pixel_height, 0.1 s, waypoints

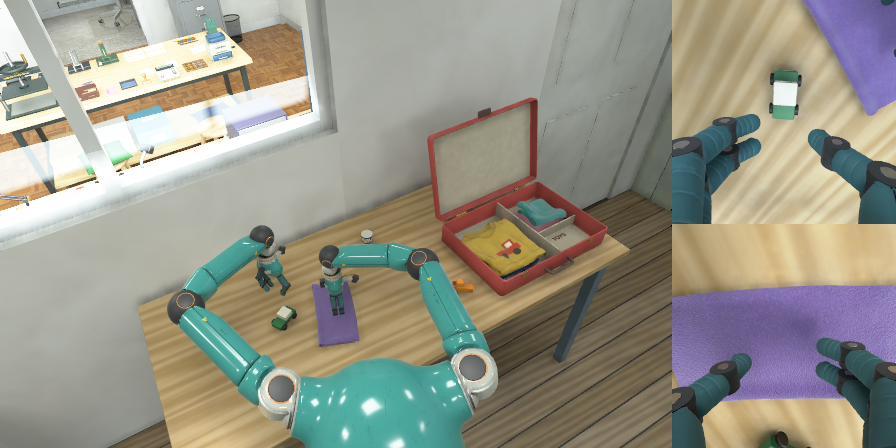R -109 1275 1004, 0 100 1, 14 1 -99, 55, tips 0 -37 146, 12 36 146, -12 35 147. L -300 1158 984, 0 100 0, 85 0 -53, 40, tips 0 29 145, 12 -28 147, -12 -28 147. Base. Camera 1334, -6 67 74, 100 9 0

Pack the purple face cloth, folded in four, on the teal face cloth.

R334305043500500500501t500500500i500500500m500500500 L275288176500499500501t500500500i500500500m500500500 B500500500
